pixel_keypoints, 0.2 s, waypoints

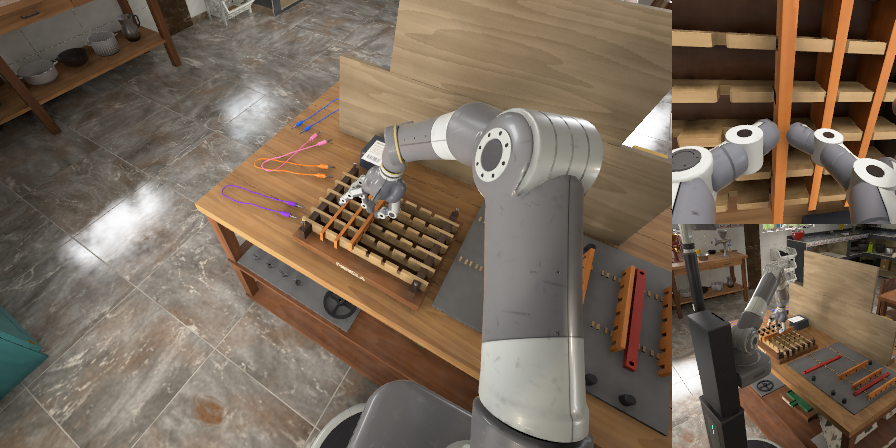R 114 -41 980, -13 51 85, -83 -52 19, 4, tips 0 -16 175, 30 94 176, 0 12 177, -30 95 176. Base. Camera 872, 0 -59 -81

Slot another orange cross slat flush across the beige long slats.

R547446509540483509535479508t500513495i500500500m500482491r500500500 B500500500
